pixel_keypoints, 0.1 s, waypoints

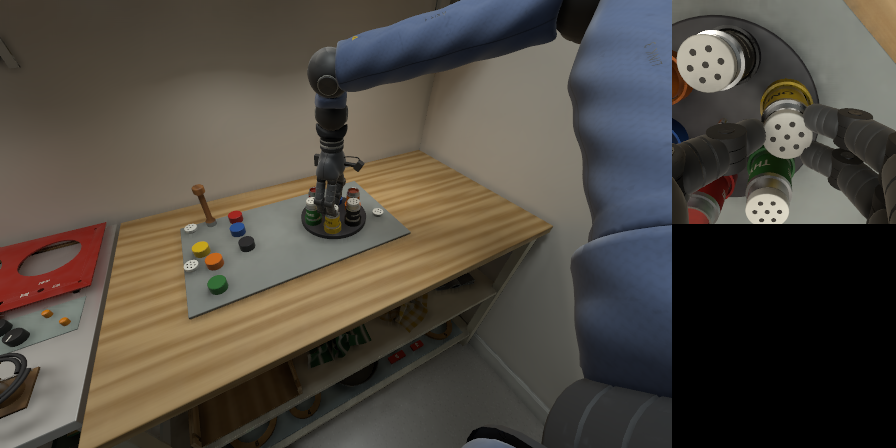R -10 -56 784, 0 77 64, -38 59 -71, 25, tips 0 -24 175, 15 23 177, -15 24 177. Base. Camera 1433, 0 -77 -64

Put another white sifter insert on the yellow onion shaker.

R495420508497471500494479514t500521491i500484494m500481493 B500500500
